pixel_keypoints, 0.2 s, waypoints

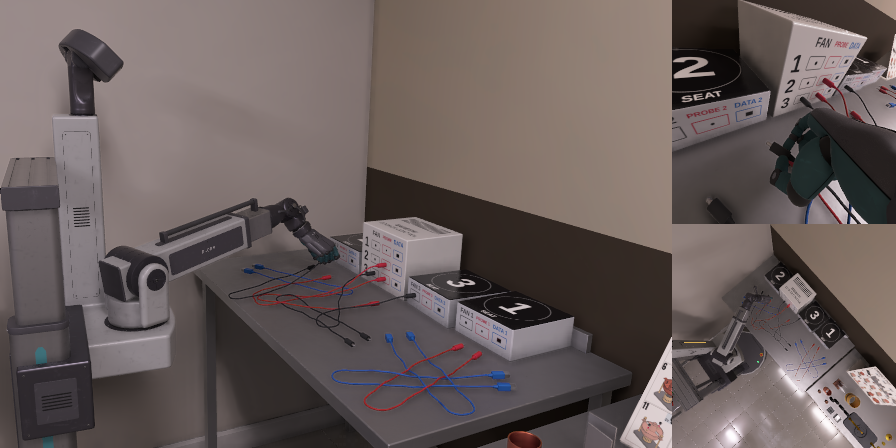R -34 129 2138, 9 80 59, 90 18 -39, 0, tips 18 36 104, 19 60 104, 7 33 70, -8 28 64, -17 31 57. Base. Camera 683, 3 -97 -24

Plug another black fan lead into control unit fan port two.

R493509485496552485501554484t501505497i501493496m500500499r500500498l501500501 B500500500
